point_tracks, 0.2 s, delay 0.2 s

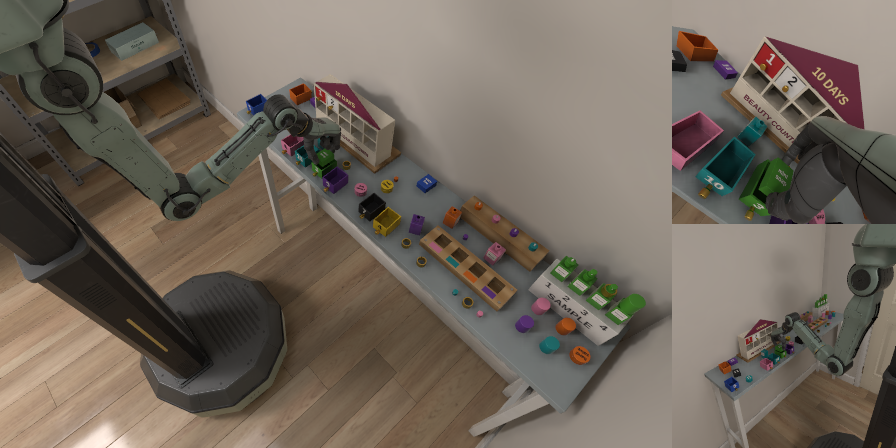R -36 -219 1267, 11 63 77, 75 -56 35, 29, tips 19 22 149, 19 86 150, 8 54 75, -13 51 67. Base. Camera 1008, -2 -55 -83
0: (318.2, 120.8, 1.174)
1: (317.5, 156.4, 1.259)
2: (329.5, 148.6, 1.276)
3: (0.019, 0.022, 0.149)
4: (0.019, 0.086, 0.150)
5: (0.008, 0.054, 0.075)
6: (-0.013, 0.051, 0.067)
base: (0.000, 0.000, 0.000)

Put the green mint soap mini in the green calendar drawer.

0: (318.5, 124.1, 1.185)
1: (319.6, 158.0, 1.272)
2: (327.9, 152.6, 1.283)
3: (0.019, 0.033, 0.147)
4: (0.021, 0.075, 0.148)
5: (0.008, 0.053, 0.076)
6: (-0.013, 0.051, 0.068)
